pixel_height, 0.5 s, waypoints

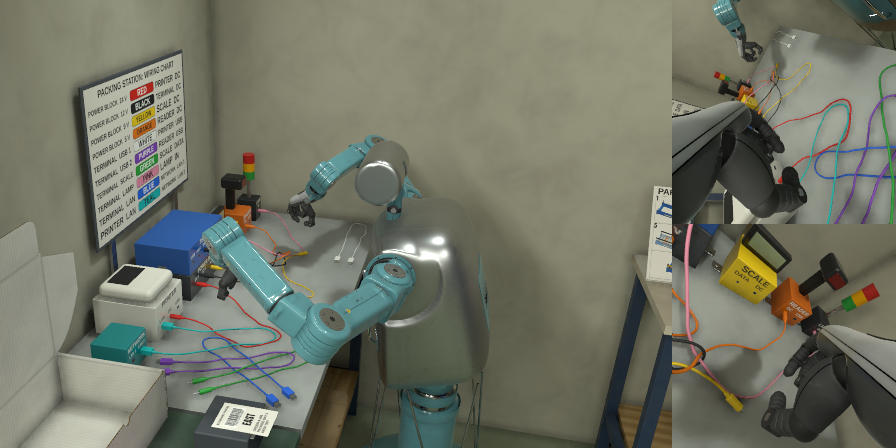R -70 864 1992, 11 99 11, -72 0 69, 13, tips 17 27 106, 18 67 108, 6 44 74. L -220 778 1381, -26 96 6, -20 0 -98, 12, tips 18 -28 106, 18 -66 107, 7 -43 74. Base. Camera 974, 2 40 92, 100 -4 0

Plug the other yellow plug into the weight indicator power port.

R301247027500500499500t500500500i500500500m500500499 L225292197500500500501t500499500i500499500m500500500
